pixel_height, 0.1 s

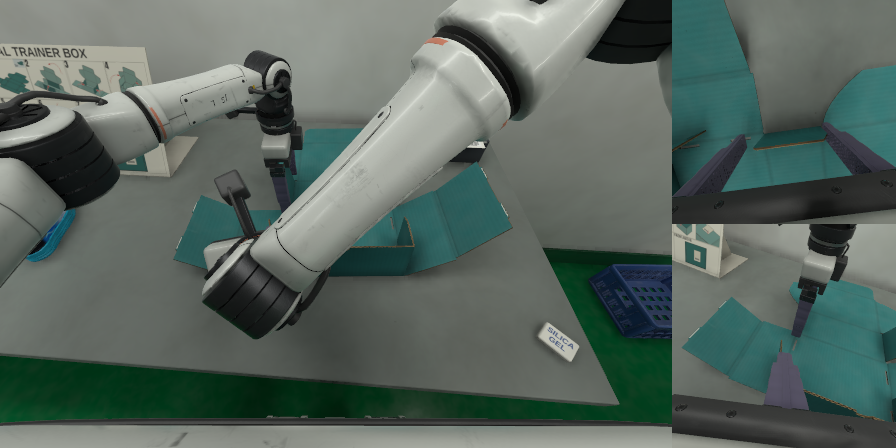R -111 371 274, -18 68 71, 97 0 25, 0. L -114 443 462, -1 100 1, -1 -1 100, 121. Base. Head 0 52. Camera 484, 0 78 62, 100 0 0

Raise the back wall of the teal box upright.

R274237100497500498501 L288188046498500500499 B500500500
